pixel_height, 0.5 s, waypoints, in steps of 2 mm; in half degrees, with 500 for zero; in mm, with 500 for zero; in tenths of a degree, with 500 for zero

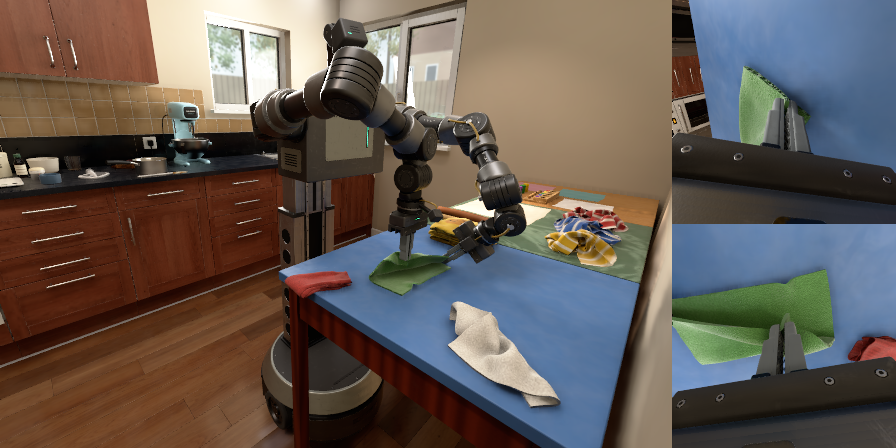R 191 347 762, 0 100 -1, -72 -1 -70, 4. L 339 398 854, -56 73 39, 51 67 -54, 3. Base. Camera 1266, 1 33 94, 100 -2 0

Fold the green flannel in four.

R404265448500499500496 L447257436500500500499 B500500500
